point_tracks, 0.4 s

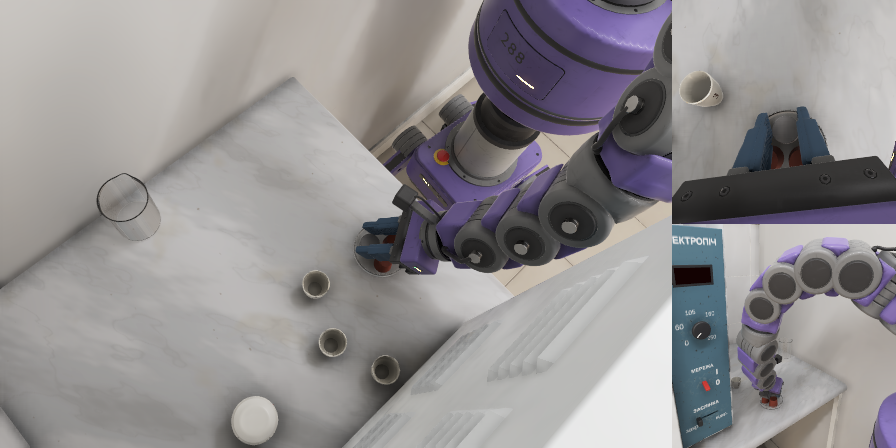R 53 25 871, -68 6 73, 28 -90 34, 30. Camera 1704, 9 -33 -94
0: (431.7, 235.9, 0.783)
1: (365.1, 254.2, 0.862)
2: (373.6, 224.8, 0.879)

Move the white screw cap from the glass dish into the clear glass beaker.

0: (435.0, 230.1, 0.758)
1: (366.4, 248.6, 0.838)
2: (374.6, 220.2, 0.854)
